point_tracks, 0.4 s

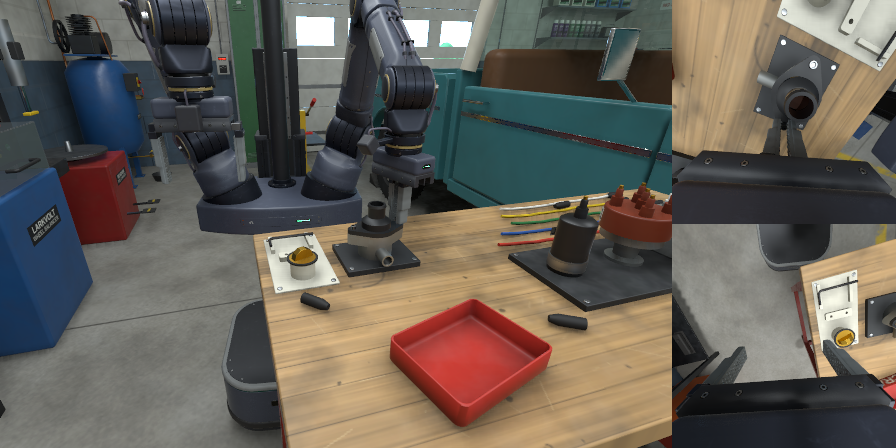R -218 -82 596, 0 91 41, 99 -5 10, 110. L 116 -16 673, 0 91 41, -56 -34 75, 9. Base. Camera 1187, 0 -91 -41
0: (191.3, 97.1, 0.546)
1: (162.4, 174.7, 0.589)
2: (243.2, 172.2, 0.602)
10: (402.1, 150.8, 0.624)
11: (391.9, 211.9, 0.684)
12: (402.5, 216.9, 0.663)
base: (0.000, 0.000, 0.000)

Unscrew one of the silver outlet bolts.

0: (191.3, 97.1, 0.546)
1: (162.4, 174.8, 0.589)
2: (243.2, 172.2, 0.602)
10: (402.3, 149.8, 0.623)
11: (392.4, 212.3, 0.678)
12: (402.1, 214.7, 0.667)
